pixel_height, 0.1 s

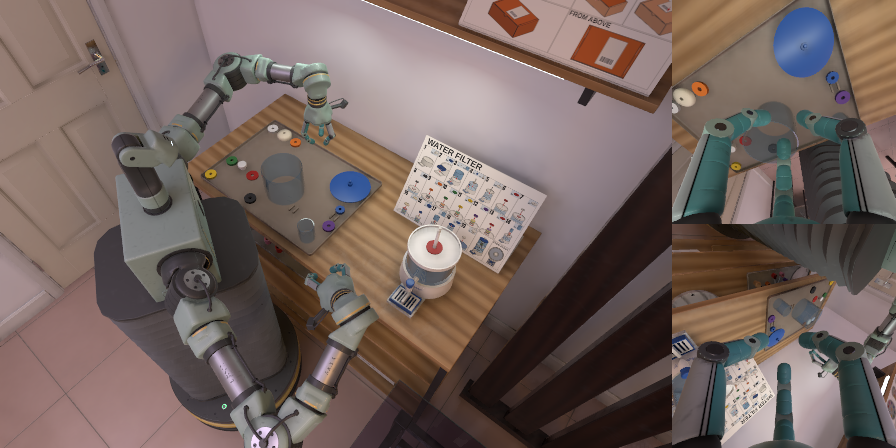R -41 969 532, -28 64 71, -23 -77 60, 40, tips 0 -28 147, 24 14 147, -24 14 147. L -70 1018 1098, 1 100 0, 79 0 -62, 35, tips 0 25 147, 22 -13 146, -22 -13 146. Base. Camera 1268, -1 81 59, 100 2 0

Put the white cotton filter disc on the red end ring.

R325278299t500499501i500500500m499500500 L309133223500504500499t500500500i500500500m500500500 B500500500
